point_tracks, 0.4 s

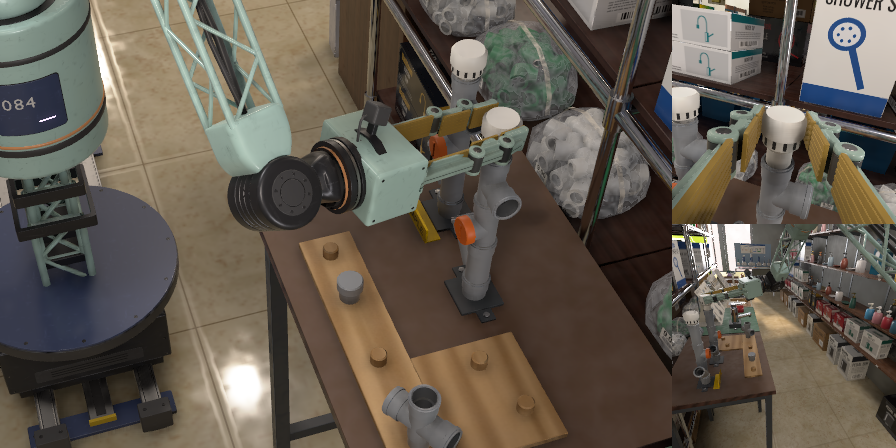R 206 -125 1456, 82 -27 51, 55 61 -57, 49. Camera 1309, 2 -69 -72
0: (421.6, 148.8, 1.395)
1: (477.1, 112.1, 1.475)
2: (510.6, 142.1, 1.436)

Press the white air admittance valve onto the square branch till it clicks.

0: (420.9, 154.4, 1.403)
1: (478.4, 119.8, 1.480)
2: (507.0, 145.6, 1.447)
